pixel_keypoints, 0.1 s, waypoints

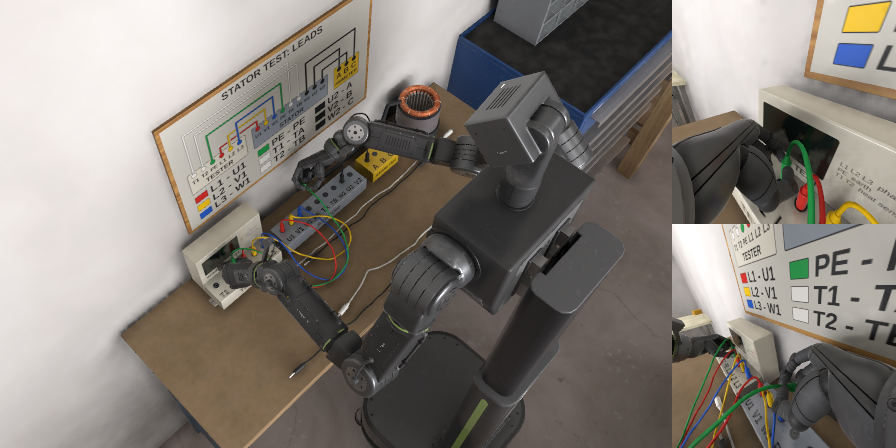R -78 -83 1688, -19 96 22, -97 -22 13, 0, tips 15 35 89, 18 45 91, 5 38 53, -8 36 47, -19 35 42. L -257 94 1654, -21 -22 95, 96 -24 16, 2, tips 15 -29 91, 15 -48 92, 6 -38 53, -9 -36 47, -18 -35 43. Base. Camera 2383, 1 -53 -85

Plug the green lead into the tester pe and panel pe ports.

R477381499473451500465449500t500509495i499491495m500499500r500500500l501500500 L401577503400555503395557503t503476481i505521483m500500500r501501500l501501500 B500500500
